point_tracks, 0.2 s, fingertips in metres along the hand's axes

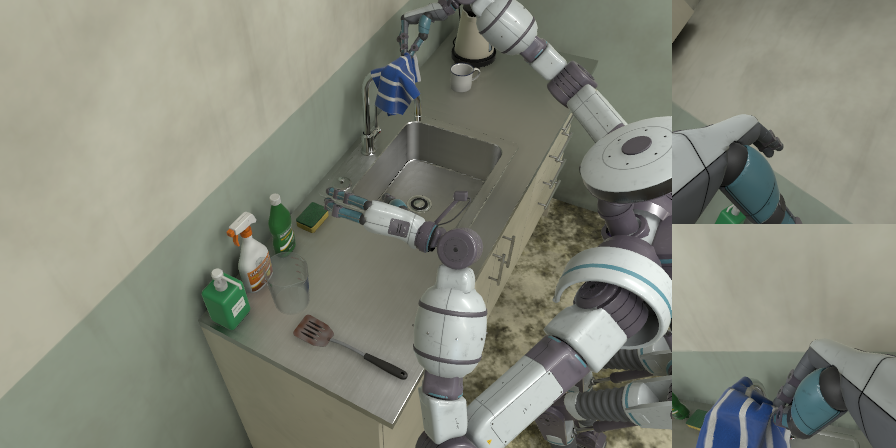R 223 -545 1904, -30 94 19, -84 -35 41, 0, tips 21 44 154, 29 61 154, 6 59 154. L 54 -58 1325, -44 -38 81, 87 1 49, 119, tips 21 13 152, 30 -130 154, 6 -130 154. Camera 1397, -8 -68 -73
0: (417.9, 12.2, 1.882)
1: (408.5, 51.1, 1.900)
2: (402.8, 49.6, 1.908)
3 thumb: (0.021, 0.044, 0.154)
4 index: (0.029, 0.061, 0.154)
5 middle: (0.006, 0.059, 0.154)
10: (387.5, 217.2, 1.228)
11: (385.8, 197.8, 1.359)
12: (331.7, 195.6, 1.292)
13 thumb: (0.021, 0.013, 0.152)
14 index: (0.030, -0.130, 0.154)
15 middle: (0.006, -0.130, 0.154)

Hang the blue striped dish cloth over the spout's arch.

0: (417.4, 22.6, 1.906)
1: (407.8, 60.6, 1.921)
2: (402.3, 59.1, 1.929)
3 thumb: (0.026, 0.077, 0.140)
4 index: (0.028, 0.040, 0.144)
5 middle: (0.007, 0.050, 0.148)
10: (387.7, 217.2, 1.228)
11: (385.9, 197.7, 1.359)
12: (331.8, 195.6, 1.291)
